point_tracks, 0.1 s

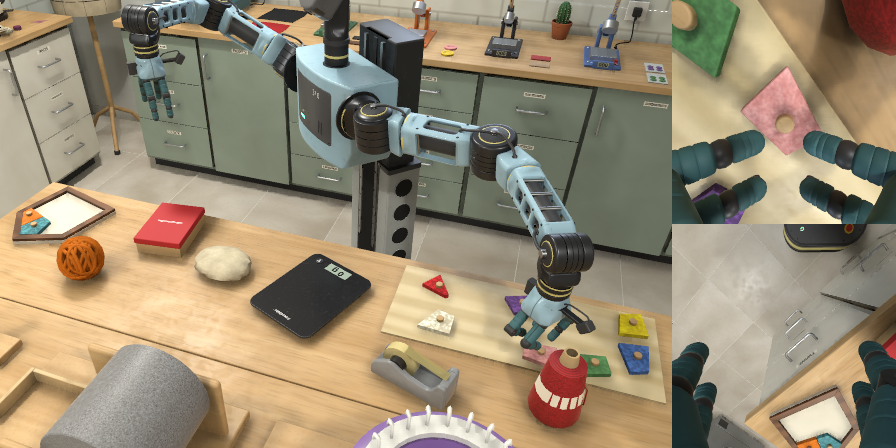R -472 -314 1527, 0 81 58, 45 52 -72, 112, tips 19 -66 131, 19 66 131, -19 66 131, -19 -66 131. L 377 221 1101, -3 79 62, -84 32 -44, 24, tips 19 20 109, 19 -20 109, -19 -20 109, -19 19 108. Base. Camera 851, 0 -81 -58
0: (147.5, 59.4, 1.457)
1: (150.5, 94.8, 1.575)
2: (161.9, 113.4, 1.479)
3: (0.019, -0.066, 0.131)
4: (0.019, 0.066, 0.131)
5: (-0.019, 0.066, 0.131)
6: (-0.019, -0.066, 0.131)
10: (549.7, 294.7, 1.026)
11: (525.6, 344.2, 1.091)
12: (541.4, 335.0, 1.110)
13: (0.019, 0.020, 0.109)
14: (0.019, -0.020, 0.109)
15: (-0.019, -0.020, 0.109)
16: (-0.019, 0.019, 0.108)
base: (0.000, 0.000, 0.000)

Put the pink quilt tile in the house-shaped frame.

0: (147.5, 59.3, 1.457)
1: (150.6, 94.8, 1.575)
2: (161.9, 113.4, 1.479)
10: (547.9, 302.2, 1.037)
11: (524.2, 350.8, 1.101)
12: (539.9, 341.6, 1.120)
